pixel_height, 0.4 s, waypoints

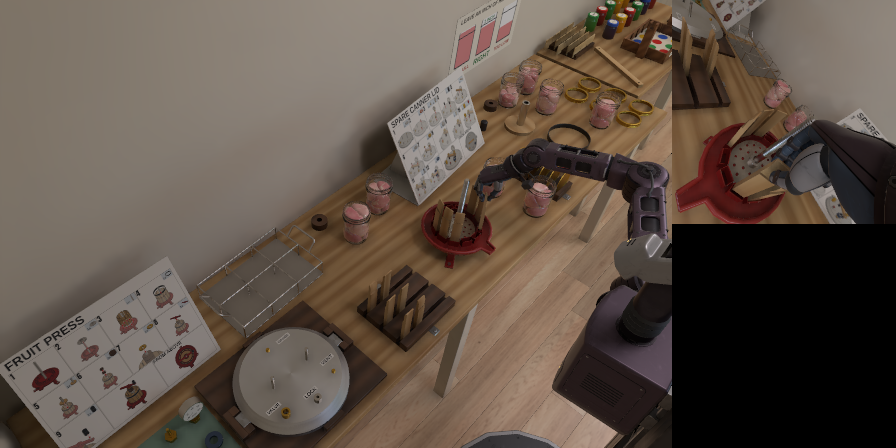R 425 1133 1142, 0 100 0, -96 0 29, 4, tips 13 30 105, 20 46 106, 5 47 105, -9 35 51, -18 34 47. Base. Camera 1331, 0 74 68, 100 0 0

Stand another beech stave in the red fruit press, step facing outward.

R484198189500499500496t501506498i499497499m501498499r500500500l500500500 B500500500
